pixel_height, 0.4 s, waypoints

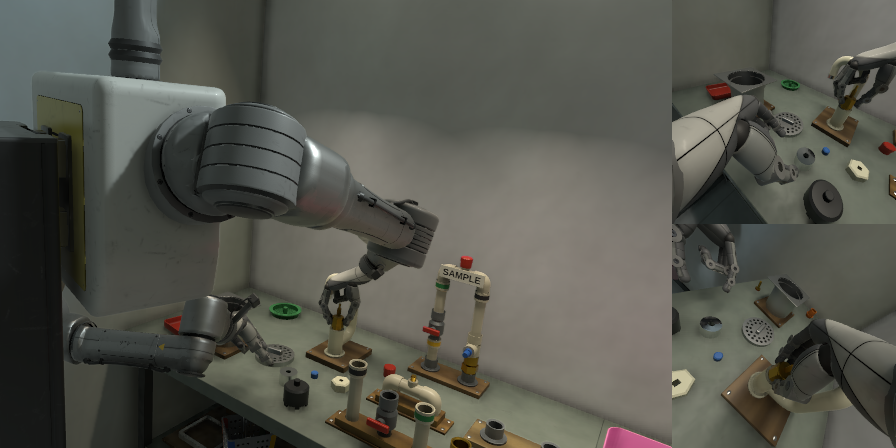R 56 523 1184, 0 100 0, -94 0 35, 23, tips 15 31 133, 26 69 135, 7 71 135, -11 46 60. L -104 543 1024, 63 74 24, 36 0 -93, 33, tips 13 -17 134, 16 -84 135, 6 -47 80, -11 -44 71. Base. Camera 633, 2 23 97, 100 -9 0

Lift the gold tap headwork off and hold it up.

R337316116499493500485t501518494i498490497m500489496r500500499 L264350090500500500499t500501500m500500499r500500499 B500500500
